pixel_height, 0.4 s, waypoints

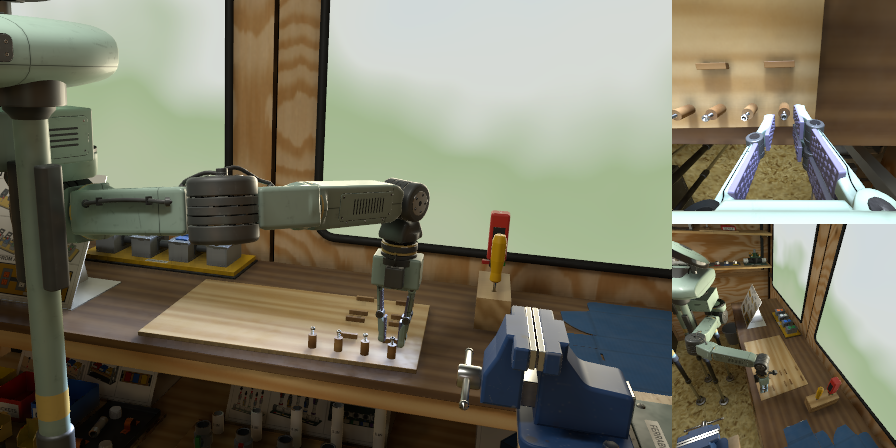R 123 467 1081, -1 100 0, 97 1 -24, 23. Base. Camera 529, 1 24 97, 100 -4 0

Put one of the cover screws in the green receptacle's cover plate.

R392332061499500500477 B500500500
